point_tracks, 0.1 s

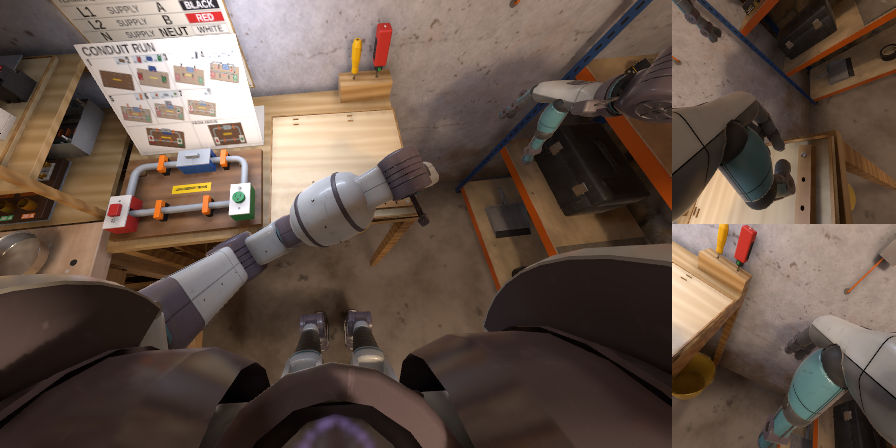R 455 -225 561, 0 36 93, -6 -93 36, 119, tips 21 -14 152, 30 130 154, 6 130 155. L 209 -96 672, -13 19 97, -82 52 -22, 5, tips 24 -40 134, 26 -76 136, 9 -54 93. Base. Head -3 69. Camera 1502, 0 -36 -93
0: (561.9, 89.0, 0.449)
1: (527.0, 155.9, 0.536)
2: (507.3, 112.2, 0.586)
3: (0.021, -0.014, 0.152)
4: (0.030, 0.130, 0.154)
5: (0.006, 0.130, 0.155)
10: (425.5, 174.8, 0.555)
11: (401.4, 193.0, 0.669)
12: (407.7, 188.8, 0.675)
13: (0.024, -0.040, 0.134)
14: (0.026, -0.076, 0.136)
15: (0.009, -0.054, 0.093)
base: (0.000, 0.000, 0.000)
head: (-0.049, 1.200)

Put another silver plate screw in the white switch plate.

0: (561.6, 88.8, 0.448)
1: (526.9, 155.8, 0.535)
2: (507.2, 112.1, 0.585)
10: (424.4, 175.3, 0.557)
11: (400.7, 193.2, 0.671)
12: (407.1, 189.0, 0.676)
